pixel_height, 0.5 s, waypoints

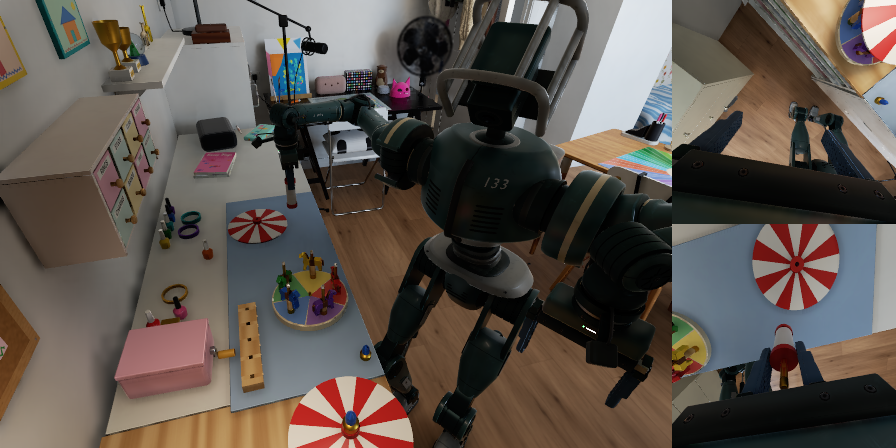R -144 550 1000, 0 100 1, -23 -1 97, 33. L 325 475 312, 0 100 0, -70 0 71, 110. Base. Camera 744, 0 58 82, 100 1 0

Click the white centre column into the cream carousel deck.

R294193233500434500467 L565367268 B500500500
